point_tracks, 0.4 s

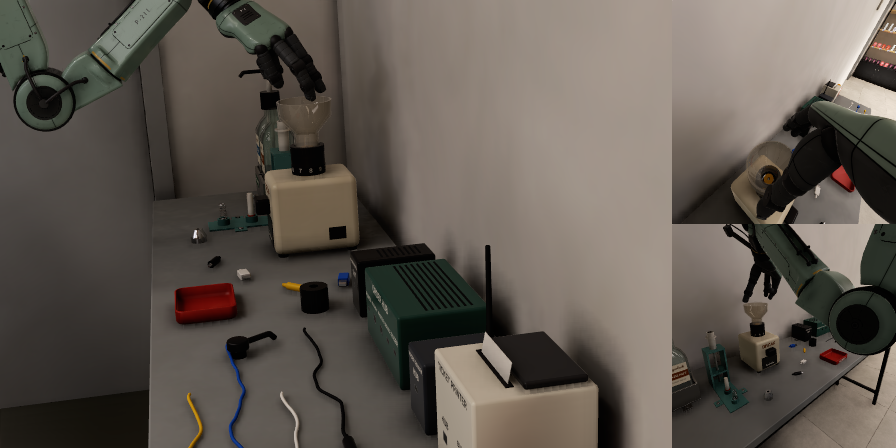R -71 -241 1716, 41 80 43, 48 21 -85, 115, tips 19 -13 147, 30 125 149, 8 126 150, -14 48 80. Camera 528, -6 -96 -27
0: (262.6, 20.3, 1.664)
1: (276.4, 79.3, 1.773)
2: (312.0, 86.3, 1.658)
3: (0.019, -0.013, 0.147)
4: (0.030, 0.125, 0.149)
5: (0.008, 0.126, 0.150)
6: (-0.014, 0.048, 0.080)

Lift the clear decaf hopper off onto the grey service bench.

0: (268.7, 34.9, 1.676)
1: (282.1, 92.6, 1.785)
2: (317.8, 100.4, 1.670)
3: (0.019, -0.013, 0.148)
